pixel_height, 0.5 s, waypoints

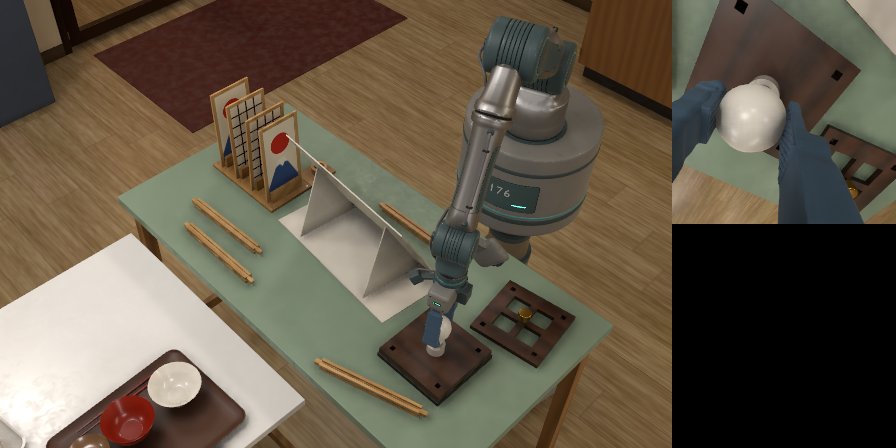R 221 1369 1044, 0 100 0, 51 0 86, 53. Base. Camera 1467, 0 71 70, 100 1 0

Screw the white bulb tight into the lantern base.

R450329098500612499495 B500500500
